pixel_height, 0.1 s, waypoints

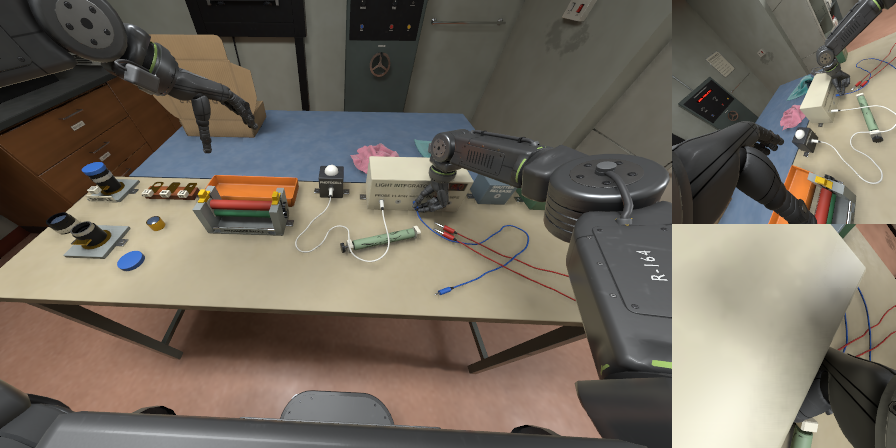R 252 476 488, -57 82 2, 80 57 -18, 6, tips 10 28 105, 20 46 106, 8 47 107, -9 36 47, -18 35 43. L -197 206 402, 8 100 4, -65 8 -76, 81, tips 13 10 103, 18 -89 104, 3 -90 105, -11 -90 102, -24 -88 86. Base. Camera 521, 0 75 66, 100 0 0

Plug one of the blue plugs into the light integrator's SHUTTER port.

R418206045500500500494t499501500i500501500m500501500r501499501l501499501 L229134316500500500500 B500500500
